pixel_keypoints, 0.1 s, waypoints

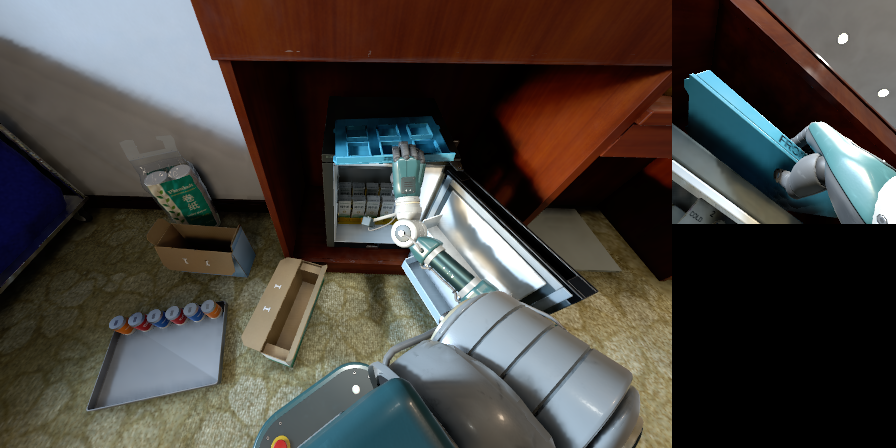R 162 -193 642, 2 -77 63, -10 -63 -77, 0, tips 15 37 123, 19 51 124, 4 54 123, -12 53 122, -27 54 109. Base. Head -32 52. Camera 1031, 0 -61 -79

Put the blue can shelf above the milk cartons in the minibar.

R566435498559394493559387503t505534482i500483492m500497498r500500499l501498499 B500500500 E505500
